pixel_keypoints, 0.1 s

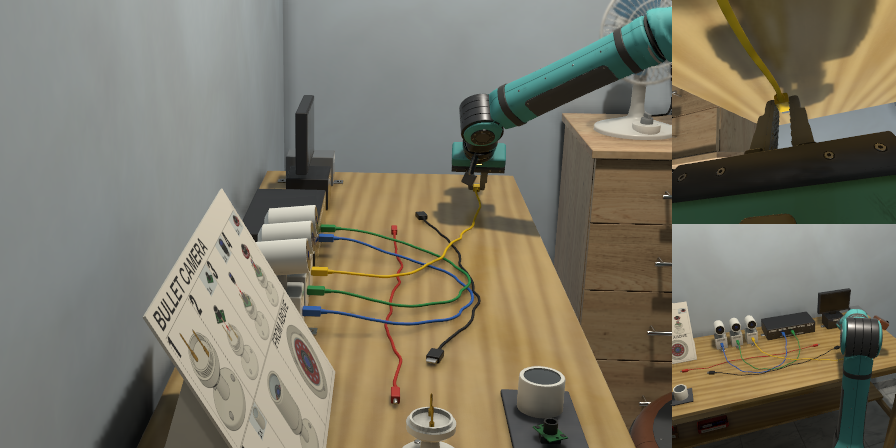R 308 -88 2138, 8 53 84, -99 -4 12, 14. Base. Camera 617, 1 -95 -31

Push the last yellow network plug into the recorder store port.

R642377479637428481629427479 B500500500
